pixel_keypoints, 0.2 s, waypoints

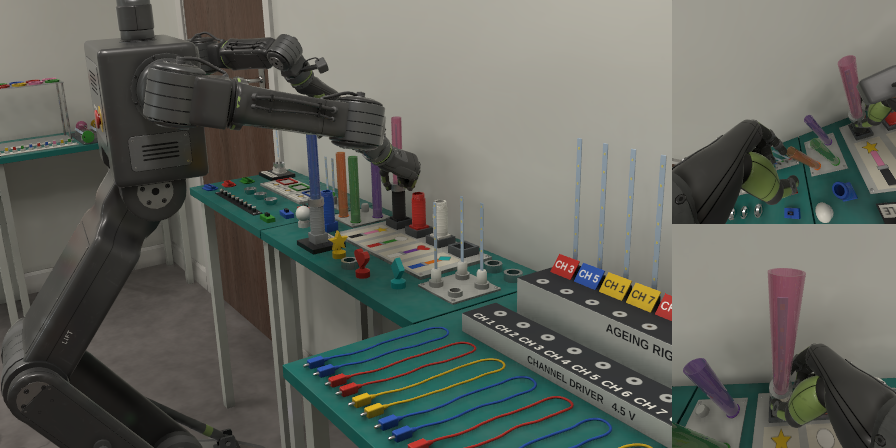R 147 -93 1865, -5 62 79, 99 -10 14, 17, tips 15 24 124, 16 69 125, 6 43 70, -9 40 63, -21 40 56. L -21 -224 1898, 5 95 30, -71 25 -66, 20, tips 15 -22 124, 15 -72 125, 6 -43 74, -10 -40 66, -21 -39 59. Base. Camera 1352, -6 -95 -31

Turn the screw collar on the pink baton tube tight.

R559388500556440502565439498t501507499i501493499m500500499r500500499l500500498 L488285500483362499497358501t500500500i500501500m500500500r500500500l500501500 B500500500
